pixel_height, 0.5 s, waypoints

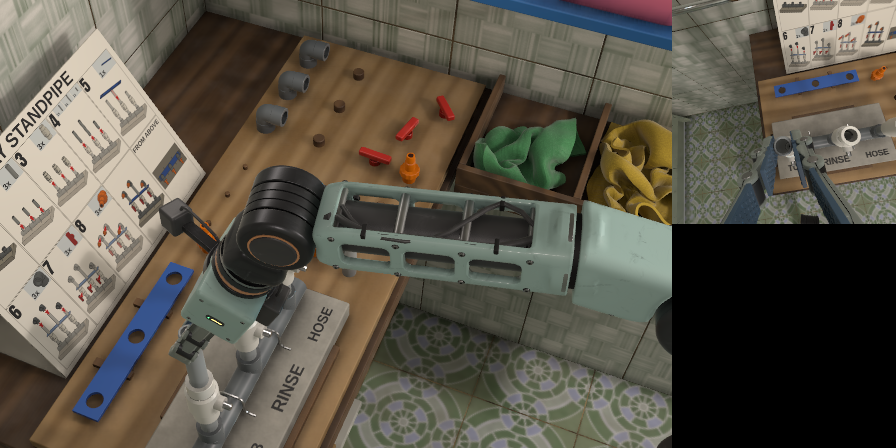R -159 850 529, -40 90 15, 33 -1 95, 20. Base. Camera 1156, 0 78 63, 100 0 0

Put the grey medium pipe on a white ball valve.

R191343292500500500480 B500500500
